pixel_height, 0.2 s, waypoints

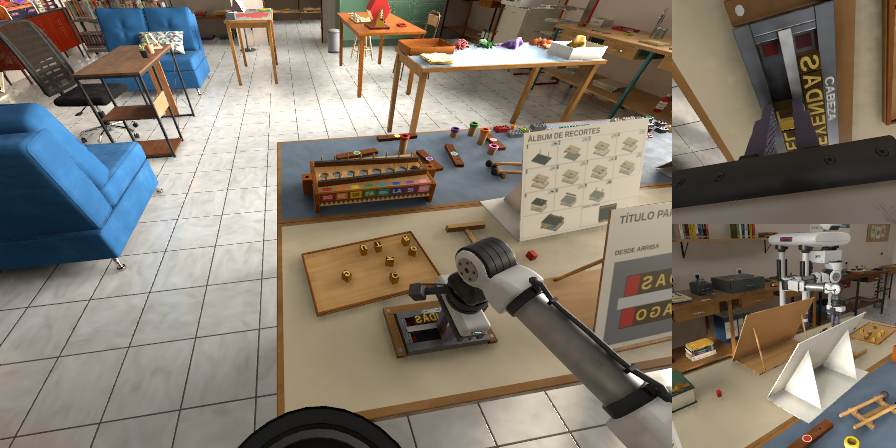R 228 564 278, 0 100 1, -15 -1 99, 20. Base. Head -8 43. Camera 601, 0 69 73, 100 0 0

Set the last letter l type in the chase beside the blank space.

R445329038500500500515 B500500500
